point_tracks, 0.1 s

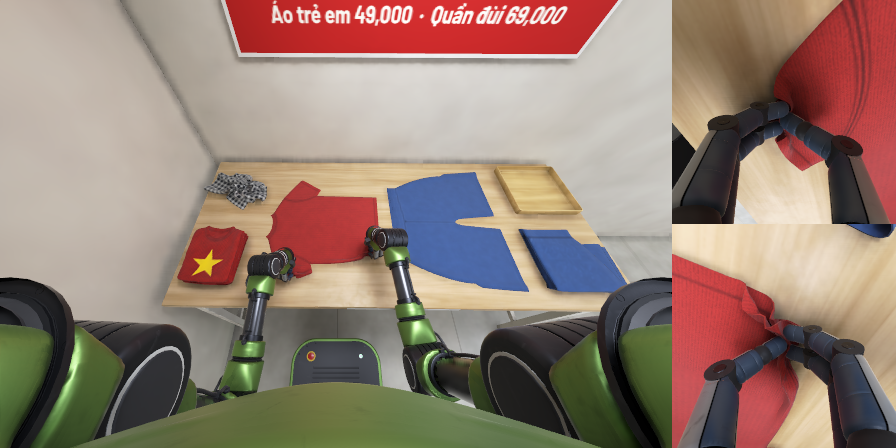R 149 114 932, 0 53 85, 42 77 -48, 0, tips 0 -6 141, 12 8 143, -12 7 143. L -183 191 883, 0 54 84, 37 -78 50, 0, tips 0 5 141, 12 -4 143, -12 -7 143. Base. Head 0 57. Camera 1660, 0 -54 -84
0: (375.1, 236.5, 0.830)
1: (369.6, 248.4, 0.937)
2: (372.0, 252.3, 0.927)
3: (0.000, -0.006, 0.141)
4: (0.012, 0.008, 0.143)
5: (-0.012, 0.007, 0.143)
10: (282.4, 259.1, 0.782)
11: (289.7, 269.1, 0.888)
12: (287.3, 273.7, 0.878)
13: (0.000, 0.005, 0.141)
14: (0.012, -0.004, 0.143)
15: (-0.012, -0.007, 0.143)
base: (0.000, 0.000, 0.000)
head: (0.000, 1.001)

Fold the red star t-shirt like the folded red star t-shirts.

0: (374.6, 236.4, 0.834)
1: (369.2, 248.2, 0.941)
2: (371.6, 252.1, 0.931)
3: (0.000, 0.014, 0.129)
4: (0.012, -0.009, 0.136)
5: (-0.012, -0.009, 0.136)
10: (283.0, 258.8, 0.786)
11: (290.1, 268.9, 0.892)
12: (287.8, 273.4, 0.882)
13: (0.000, -0.014, 0.129)
14: (0.012, 0.011, 0.136)
15: (-0.012, 0.010, 0.136)
